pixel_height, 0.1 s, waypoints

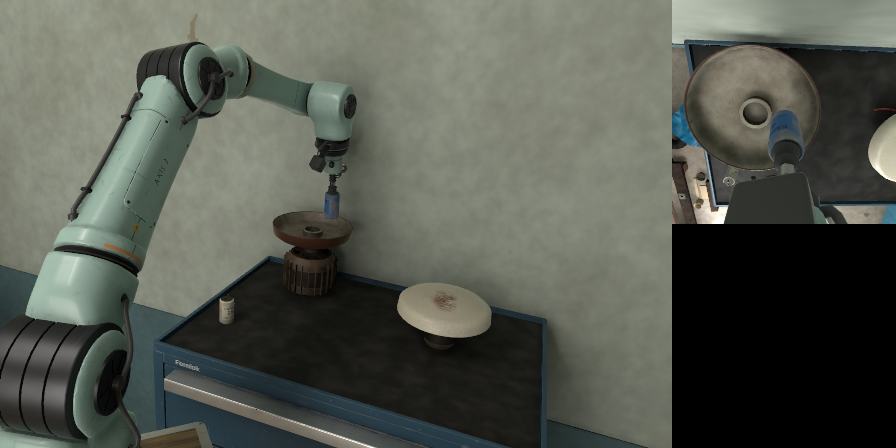R 19 333 1129, 7 98 17, 99 -6 -9, 0. Camera 567, 3 34 94, 100 -8 0

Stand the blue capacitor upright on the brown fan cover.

R316197218496496502500
